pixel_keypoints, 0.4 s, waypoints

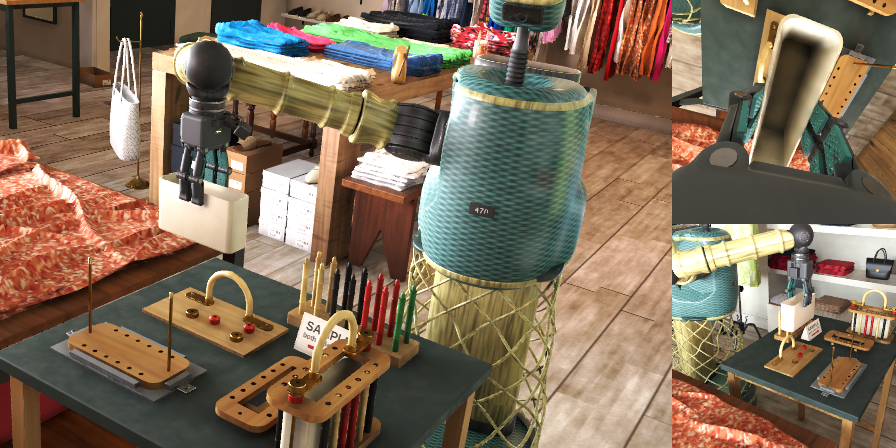R -244 -64 1551, -9 93 36, -54 26 -80, 55. Base. Camera 801, 10 -93 -36

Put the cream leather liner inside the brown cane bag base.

R307378407319473408292486410
